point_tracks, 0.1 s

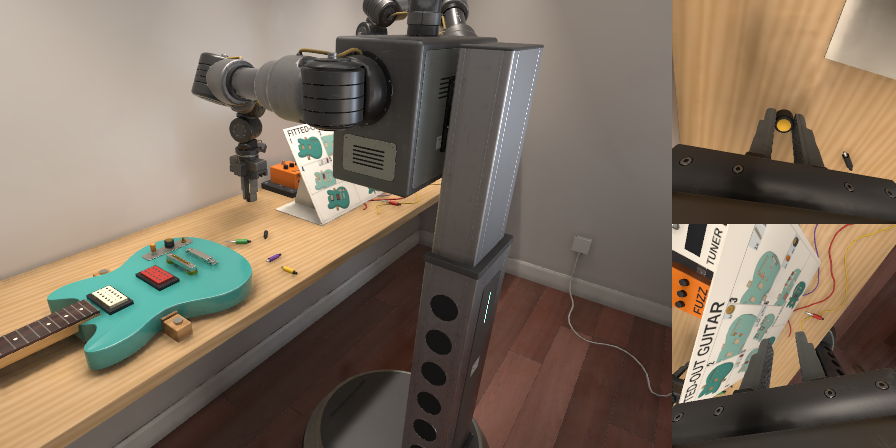R 101 -379 1403, -3 91 42, 100 -1 9, 28. L -263 -85 1338, -3 91 42, 82 26 -50, 20. Base. Camera 560, 3 -90 -43
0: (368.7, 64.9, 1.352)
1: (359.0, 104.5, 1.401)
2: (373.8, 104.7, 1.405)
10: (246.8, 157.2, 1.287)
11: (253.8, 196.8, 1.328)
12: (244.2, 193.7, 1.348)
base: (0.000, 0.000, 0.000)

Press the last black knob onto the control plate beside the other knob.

0: (368.8, 64.9, 1.352)
1: (359.1, 104.4, 1.400)
2: (373.9, 104.6, 1.405)
10: (241.6, 145.4, 1.250)
11: (248.0, 186.2, 1.293)
12: (240.3, 183.9, 1.308)
